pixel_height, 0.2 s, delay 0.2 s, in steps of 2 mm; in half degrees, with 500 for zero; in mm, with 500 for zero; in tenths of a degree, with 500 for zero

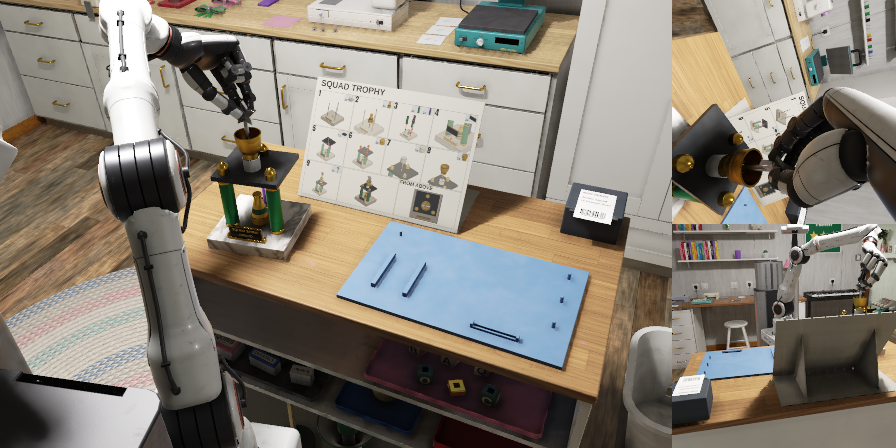R -226 555 1166, 54 83 -16, 29 -1 96, 4, tips 21 52 176, 33 78 178, 9 78 177, -14 61 80, -31 59 72. Base. Camera 1650, -3 59 80, 100 5 0

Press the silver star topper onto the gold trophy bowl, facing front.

R240112544500500500496t502526490i497486494m499487493r500501499l501500500
